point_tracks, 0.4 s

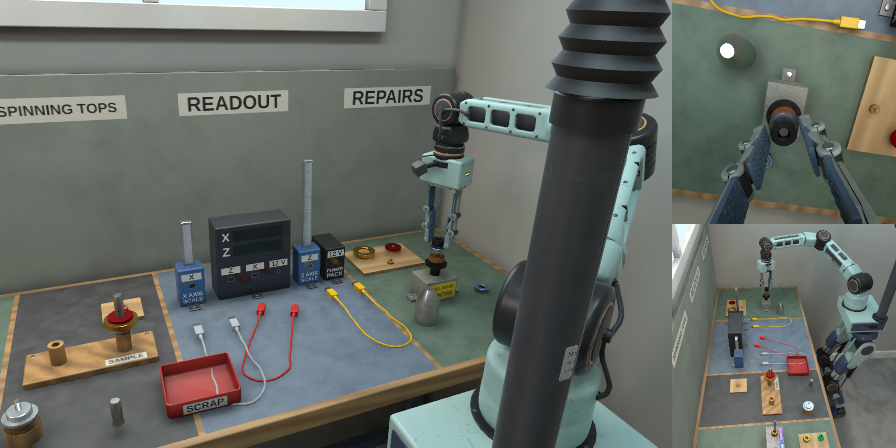R 230 25 1196, -3 93 38, -75 -27 60, 37. Base. Camera 621, 3 -92 -38
0: (444.2, 182.8, 1.151)
1: (449.6, 237.9, 1.179)
2: (427.4, 230.7, 1.213)
base: (0.000, 0.000, 0.000)

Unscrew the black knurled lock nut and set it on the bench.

0: (445.0, 182.5, 1.151)
1: (441.1, 239.1, 1.170)
2: (436.9, 229.1, 1.223)
